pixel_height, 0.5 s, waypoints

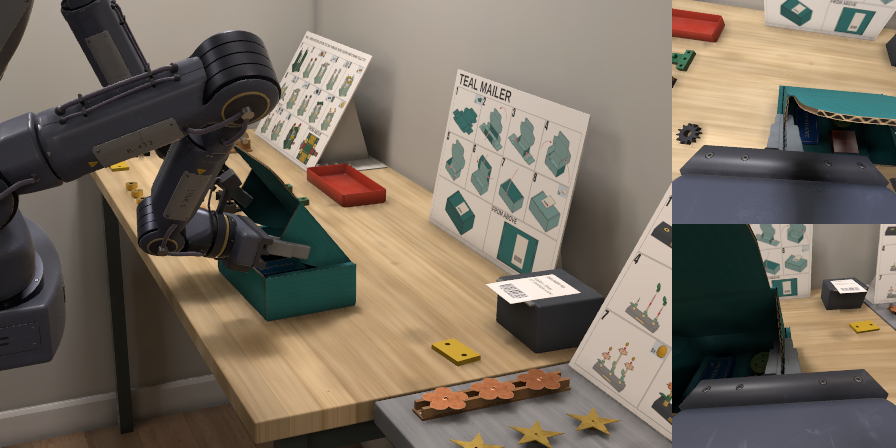R -54 535 1429, 87 31 39, 41 1 -91, 2. L -156 510 1612, 65 70 30, 42 0 -91, 2. Base. Camera 640, 0 33 95, 100 0 0

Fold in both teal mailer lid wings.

R298251101501499495498 L240200125502500497498 B500500500
